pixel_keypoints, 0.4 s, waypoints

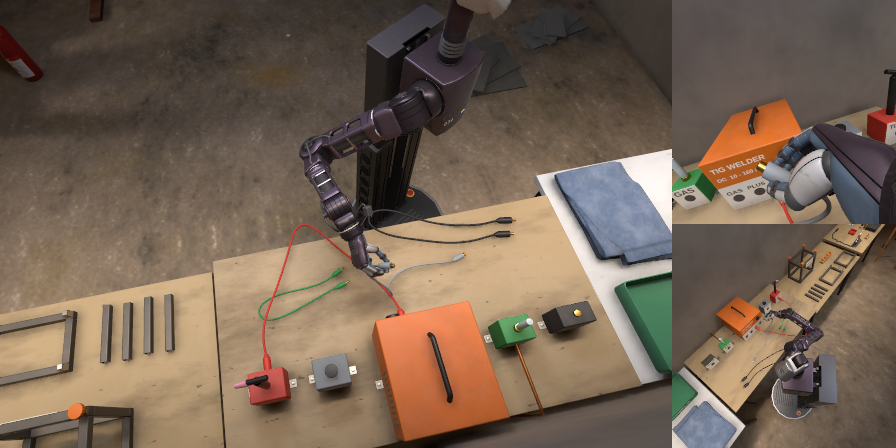R 130 113 1081, 82 41 40, -26 89 -38, 12, tips 13 25 104, 20 51 105, 6 49 106, -9 36 47, -18 35 43. Base. Camera 2123, -3 -44 -90

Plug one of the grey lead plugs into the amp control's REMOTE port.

R476530536506575512501583518t502520493i498492497m498489495r500499500l500500500
